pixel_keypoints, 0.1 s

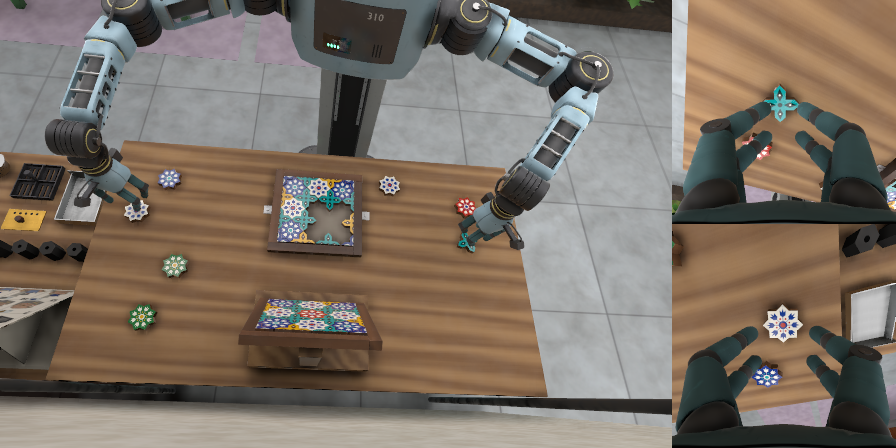R -500 -66 892, -8 41 91, -96 -28 5, 53, tips 19 -35 131, 19 34 131, -19 34 131, -19 -34 131. L 348 23 928, -8 42 91, -93 29 -22, 26, tips 19 21 131, 19 -21 131, -19 -22 131, -19 21 131. Base. Camera 897, 8 -42 -91

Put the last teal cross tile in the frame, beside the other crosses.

R267417499307466499276451499t500500500i500500500m500500500r500500500 L662482501632517502645510500i500501500m500500500r500499500 B498497504
